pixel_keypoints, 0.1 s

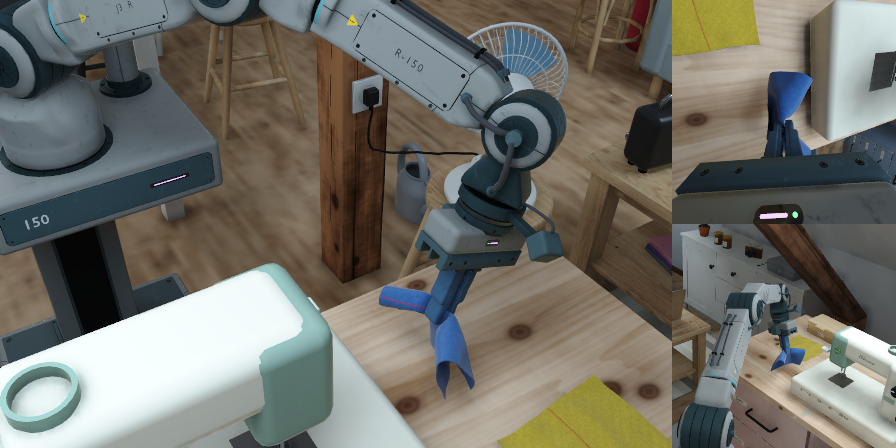R 116 96 794, -30 84 45, -82 2 -58, 4. Camera 1428, -1 -78 -62

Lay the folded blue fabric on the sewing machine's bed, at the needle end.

R646494495611628496593631492
